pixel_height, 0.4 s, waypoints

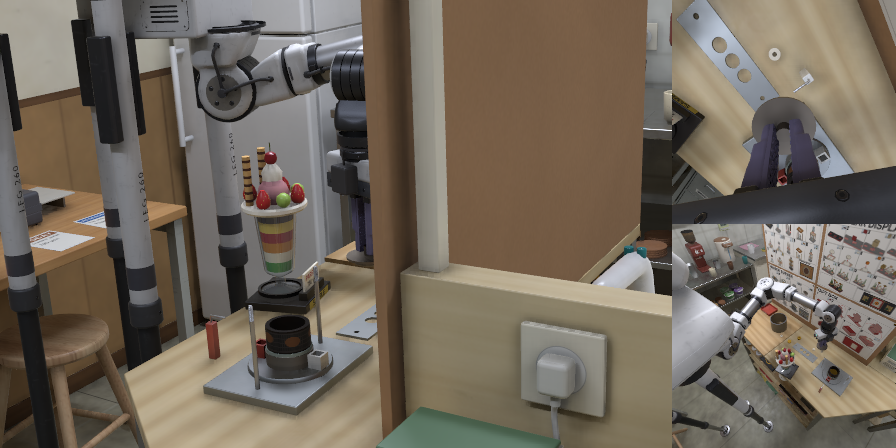R 20 407 1231, 0 100 0, 59 0 -81, 13. Base. Camera 551, -2 29 96, 100 6 0

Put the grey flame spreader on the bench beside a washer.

R427265084501460501487 B500500500
